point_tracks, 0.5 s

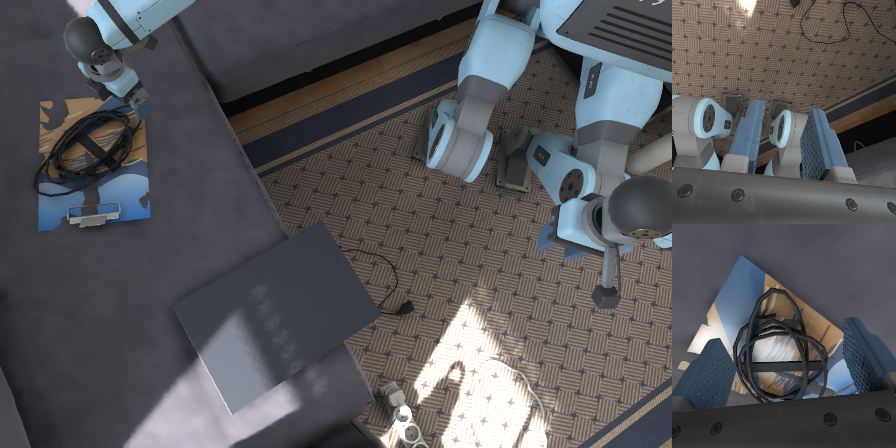R -447 -267 916, -12 28 95, 84 53 -5, 94. L 354 29 688, -11 28 95, -96 -29 -3, 35. Camera 941, 11 -29 -95
0: (100.9, 60.2, 0.802)
1: (101.2, 82.5, 0.919)
2: (145.4, 110.5, 0.913)
10: (612.4, 218.9, 0.574)
11: (541.6, 236.1, 0.688)
12: (574.0, 246.2, 0.689)

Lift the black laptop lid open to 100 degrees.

0: (137.6, 94.8, 0.757)
1: (122.7, 120.2, 0.863)
2: (182.0, 129.6, 0.881)
10: (611.9, 218.9, 0.575)
11: (541.2, 236.0, 0.688)
12: (573.6, 246.1, 0.689)
